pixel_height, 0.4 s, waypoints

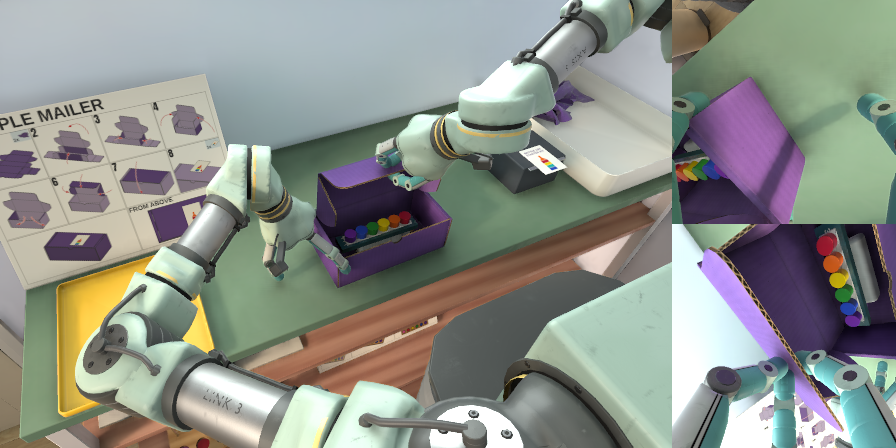R 93 448 564, -37 73 57, -60 28 -75, 1, tips 0 -5 146, 12 8 149, -5 3 145. L -42 615 511, 34 93 16, -84 37 -39, 132, tips 0 74 147, 65 -36 146, -64 -37 146. Base. Camera 665, 0 73 69, 100 0 0

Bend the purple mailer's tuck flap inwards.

R391162216500500500510t500516491i475484482m520488485 L311252050500500500485t500500500i468502503m529502502 B500500500
